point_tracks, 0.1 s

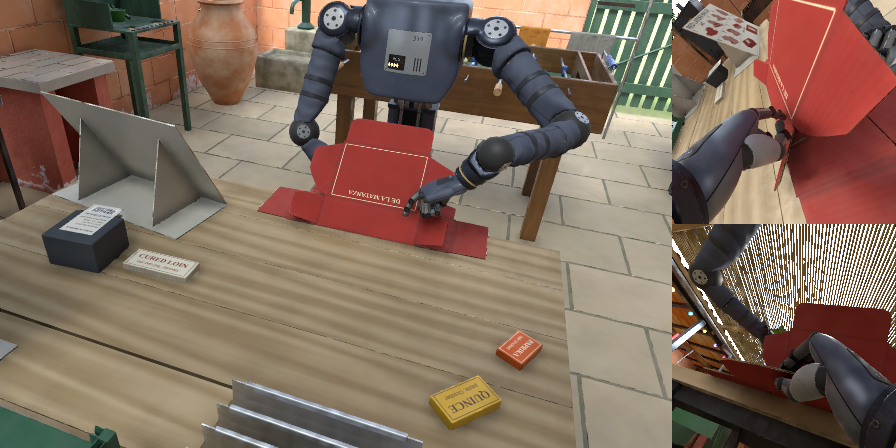R 215 -62 1352, 39 50 -78, 6 -85 -52, 0, tips 14 39 124, 18 51 124, 4 51 126, -13 52 121, -29 50 110. L 226 -6 1153, -6 85 52, 96 18 -19, 0, tips 33 -78 94, 32 -111 120, 6 -40 64, -10 -38 59, -22 -38 55. Base. Camera 1422, 5 -85 -52
0: (391.9, 181.9, 1.445)
1: (412.1, 203.7, 1.357)
2: (413.1, 197.4, 1.347)
3: (0.014, 0.039, 0.124)
4: (0.018, 0.051, 0.124)
5: (0.004, 0.051, 0.126)
6: (-0.013, 0.052, 0.121)
7: (-0.029, 0.050, 0.110)
10: (439.0, 174.7, 1.091)
11: (434.8, 221.4, 1.151)
12: (426.3, 219.9, 1.155)
13: (0.033, -0.078, 0.094)
14: (0.032, -0.111, 0.120)
15: (0.006, -0.040, 0.064)
16: (-0.010, -0.038, 0.059)
17: (-0.022, -0.038, 0.055)
base: (0.000, 0.000, 0.000)

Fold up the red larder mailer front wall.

0: (391.9, 182.2, 1.445)
1: (412.0, 204.0, 1.357)
2: (413.0, 197.6, 1.346)
3: (0.015, 0.065, 0.112)
4: (0.020, 0.038, 0.119)
5: (0.004, 0.044, 0.122)
6: (-0.013, 0.051, 0.121)
7: (-0.024, 0.045, 0.107)
10: (444.4, 178.6, 1.080)
11: (434.2, 224.6, 1.144)
12: (425.9, 222.1, 1.147)
14: (0.032, -0.104, 0.123)
17: (-0.022, -0.037, 0.055)
